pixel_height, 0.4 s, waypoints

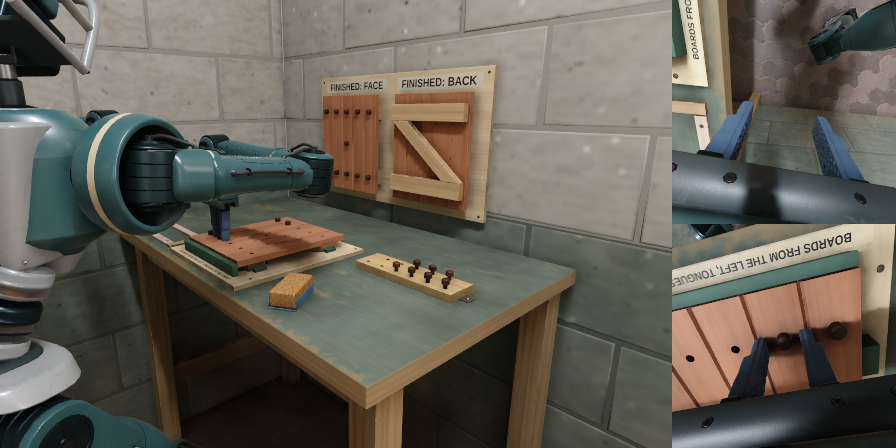R -285 303 1057, -1 100 0, -65 0 76, 32. L -509 245 1009, 0 100 1, -83 0 -55, 61. Base. Camera 361, 0 26 97, 100 1 0

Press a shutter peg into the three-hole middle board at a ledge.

R236226079500500500500 L117215116
